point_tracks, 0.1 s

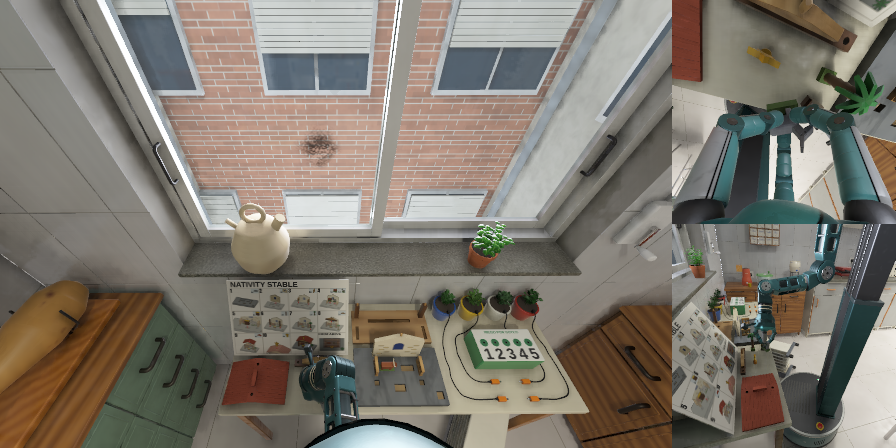R -42 521 783, 9 72 69, 98 5 -18, 14, tips 0 -10 149, 14 8 150, -17 10 153. Base. Head 25 43. Camera 999, 0 -73 -68
0: (315.8, 380.0, 0.701)
1: (315.9, 390.5, 0.786)
2: (326.7, 392.4, 0.780)
3: (0.000, -0.010, 0.149)
4: (0.014, 0.008, 0.150)
5: (-0.017, 0.010, 0.153)
base: (0.000, 0.000, 0.000)
head: (0.439, 0.751)

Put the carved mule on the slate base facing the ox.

0: (323.9, 387.7, 0.675)
1: (324.2, 392.8, 0.768)
2: (330.7, 392.3, 0.768)
3: (-0.002, 0.000, 0.144)
4: (-0.015, 0.001, 0.132)
5: (0.021, -0.009, 0.123)
